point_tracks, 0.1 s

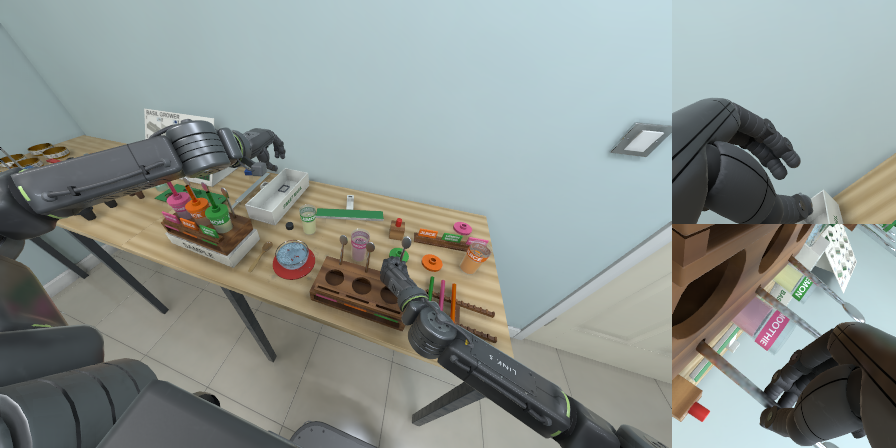R 168 104 593, 44 -47 76, -90 -28 35, 4, tips 13 31 105, 19 47 106, 5 47 105, -8 36 47, -18 34 43. L -140 -150 530, 18 29 94, -27 93 -24, 20, tips 12 -23 105, 20 -56 105, 5 -56 105, -8 -34 56, -18 -33 50. Base. Head 19 43. Camera 600, 0 -73 -68
0: (386.2, 294.5, 0.502)
1: (402.7, 263.7, 0.589)
2: (393.8, 260.7, 0.597)
3: (0.013, 0.031, 0.105)
4: (0.019, 0.047, 0.106)
5: (0.005, 0.047, 0.105)
6: (-0.008, 0.036, 0.047)
7: (-0.018, 0.034, 0.043)
10: (248.4, 123.9, 0.418)
11: (272.8, 167.3, 0.526)
12: (278.5, 152.5, 0.535)
13: (0.012, -0.023, 0.105)
14: (0.020, -0.056, 0.105)
15: (0.005, -0.056, 0.105)
16: (-0.008, -0.034, 0.056)
17: (-0.018, -0.033, 0.050)
base: (0.000, 0.000, 0.000)
head: (0.333, 0.750)

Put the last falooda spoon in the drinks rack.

0: (384.4, 299.4, 0.504)
1: (401.2, 265.1, 0.586)
2: (393.6, 262.5, 0.593)
3: (0.013, 0.040, 0.102)
4: (0.019, 0.042, 0.104)
5: (0.005, 0.043, 0.103)
6: (-0.008, 0.035, 0.048)
10: (248.5, 124.0, 0.418)
11: (272.8, 167.3, 0.526)
12: (278.6, 152.4, 0.535)
17: (-0.017, -0.032, 0.049)
